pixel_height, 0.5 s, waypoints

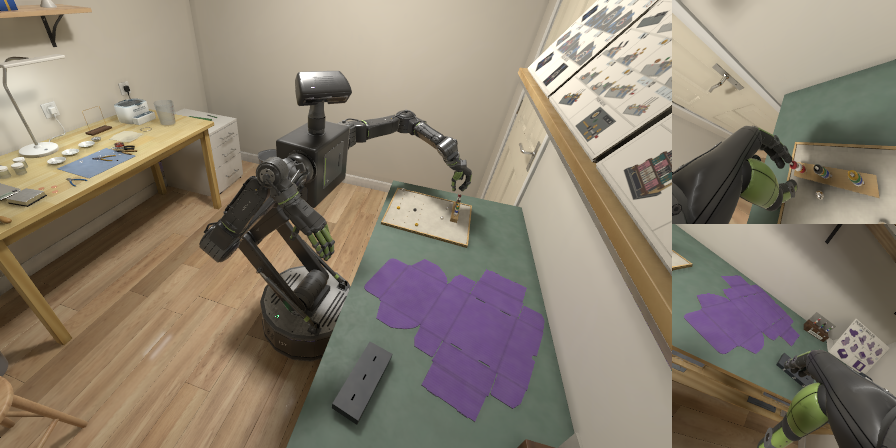R -31 584 681, 0 100 0, 89 0 -45, 96, tips 15 -12 123, 21 106 124, 4 106 125, -13 107 122, -28 104 102. L 589 714 1261, 1 100 0, -96 1 -29, 22, tips 15 -28 124, 23 -66 125, 7 -66 126, -10 -40 66, -21 -39 59. Base. Camera 835, 4 60 80, 100 -6 0

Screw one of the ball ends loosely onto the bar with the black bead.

R310243251 L454189116500426500501t500500500i500500500m500500500r500500500l500500500 B500500500
